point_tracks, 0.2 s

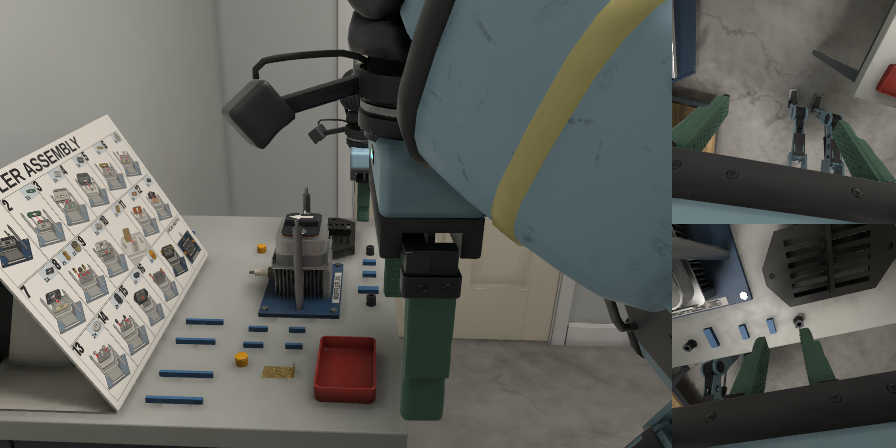R 48 -25 1017, -1 92 39, 5 -39 92, 33. L 43 62 339, 0 92 39, 1 -39 92, 110. Base. Camera 471, 0 -92 -39
0: (364.0, 143.3, 0.970)
1: (362.1, 214.6, 0.993)
2: (362.2, 203.6, 1.041)
10: (419.6, 128.0, 0.292)
11: (397.8, 275.0, 0.399)
12: (422.5, 401.0, 0.280)
base: (0.000, 0.000, 0.000)

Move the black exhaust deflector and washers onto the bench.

0: (348.9, 124.7, 0.927)
1: (347.5, 199.7, 0.950)
2: (348.3, 188.9, 0.999)
10: (418.9, 128.5, 0.292)
11: (397.3, 275.4, 0.399)
12: (421.8, 401.8, 0.279)
base: (0.000, 0.000, -0.001)
